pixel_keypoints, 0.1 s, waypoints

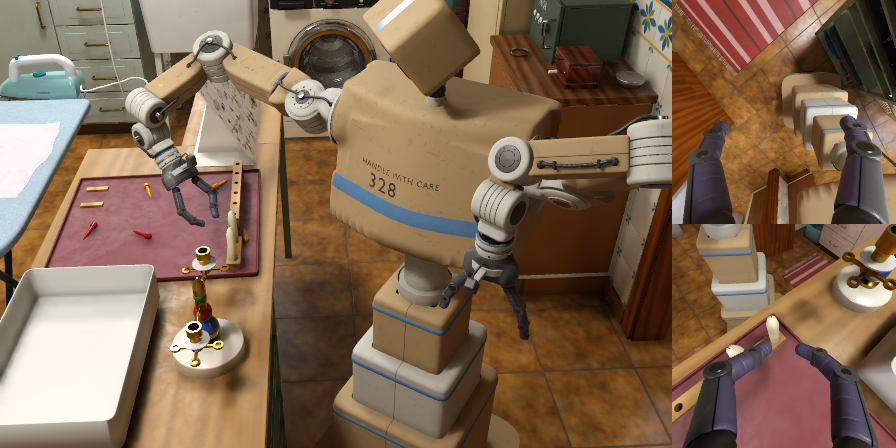R -304 -17 1678, 54 84 7, -63 46 -62, 26, tips 0 -22 146, 0 21 146. L 256 161 1237, 1 81 58, -85 -30 44, 126, tips 0 75 146, 0 -74 147. Base. Camera 1894, -1 -81 -58

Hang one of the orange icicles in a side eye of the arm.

R332433514360488539348505533t500500500i500501500 L653556500607615500686659500 B500500500
